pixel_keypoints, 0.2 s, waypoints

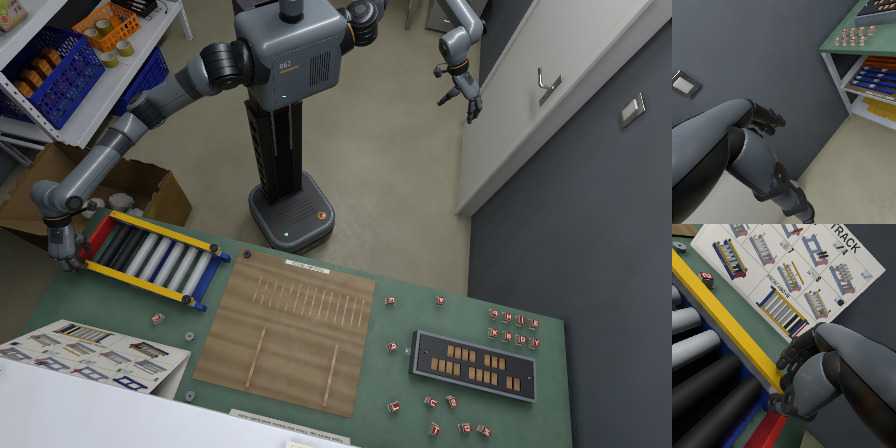R -780 101 1059, -9 44 89, -3 90 -44, 35, tips 17 23 124, 26 71 125, 6 77 125, -13 40 66. L 414 -392 1179, -9 43 90, -85 -51 15, 96, tips 17 13 122, 29 -106 123, 6 -107 125, -18 -107 121. Base. Camera 1178, 9 -43 -90

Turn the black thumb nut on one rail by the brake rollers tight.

R216522500243535499238555503t500500500i500499500m500491499r500500499 L633287499602317499633340499
